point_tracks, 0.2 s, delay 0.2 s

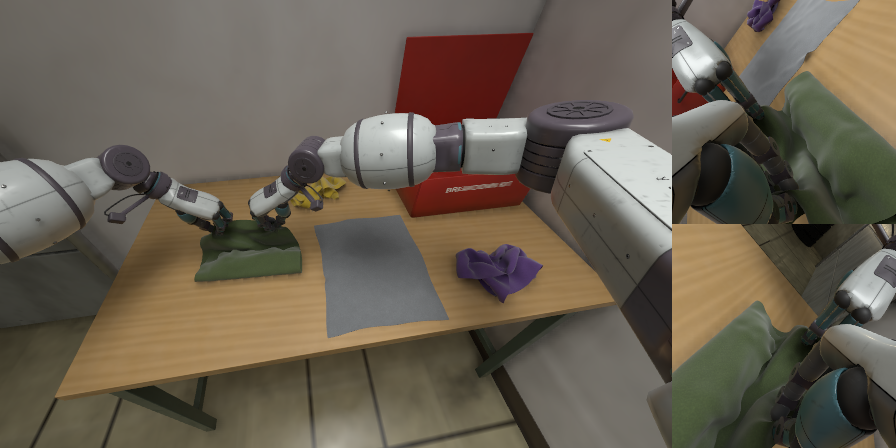R -174 -1 740, -4 49 87, -98 13 -12, 0, tips 21 52 151, 30 68 154, 6 66 153. L -341 12 727, -5 50 87, -100 1 -7, 0, tips 22 -51 151, 31 -69 154, 6 -68 154. Base. Head -12 45. Camera 1421, 0 -71 -71
0: (266.0, 198.8, 0.635)
1: (277.6, 222.3, 0.741)
2: (270.5, 223.2, 0.739)
3: (0.021, 0.052, 0.151)
4: (0.030, 0.068, 0.154)
5: (0.006, 0.066, 0.153)
10: (195.7, 203.3, 0.623)
11: (209.8, 227.3, 0.727)
12: (217.1, 227.2, 0.728)
13: (0.022, -0.051, 0.151)
14: (0.031, -0.069, 0.154)
15: (0.006, -0.068, 0.154)
base: (0.000, 0.000, 0.000)
head: (-0.211, 0.786)

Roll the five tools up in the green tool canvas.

0: (265.9, 219.2, 0.597)
1: (277.6, 235.7, 0.709)
2: (270.2, 236.5, 0.707)
3: (0.024, 0.075, 0.141)
4: (0.029, 0.049, 0.146)
5: (0.006, 0.059, 0.150)
10: (189.8, 224.5, 0.586)
11: (206.1, 241.5, 0.696)
12: (213.8, 241.3, 0.698)
13: (0.025, -0.074, 0.141)
14: (0.029, -0.051, 0.147)
15: (0.006, -0.060, 0.150)
